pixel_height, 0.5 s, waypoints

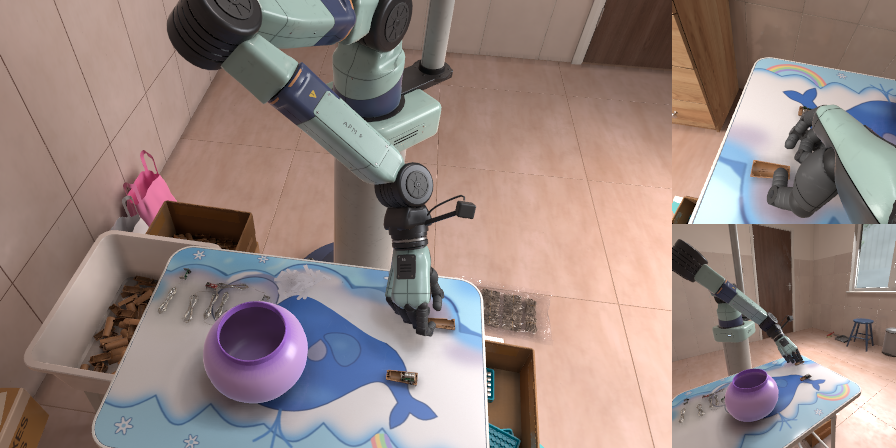R 174 775 493, 43 89 -15, -36 1 -93, 14, tips 17 27 107, 17 67 107, 6 43 74, -10 41 66, -21 39 60. Camera 802, 0 74 68, 100 -1 0

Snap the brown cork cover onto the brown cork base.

R437315016496472491499t500500501i500500501m499500500r500500500l500500500
